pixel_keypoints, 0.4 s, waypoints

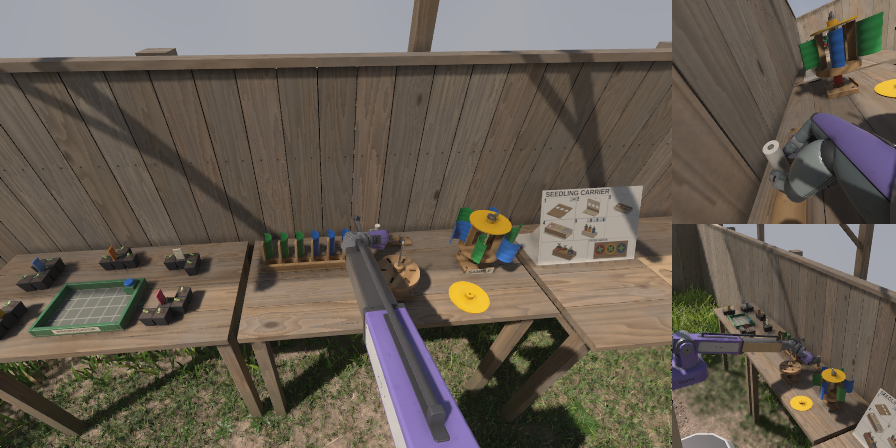R 176 35 1231, 4 -11 99, 100 3 -3, 1, tips 15 31 122, 16 61 122, 7 32 76, -8 29 69, -17 30 60. Base. Camera 875, 0 -78 -63

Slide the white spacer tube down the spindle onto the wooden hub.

R546500447542496452545496452t502517494i502487496m500500495r500499495l500500498 B500500500
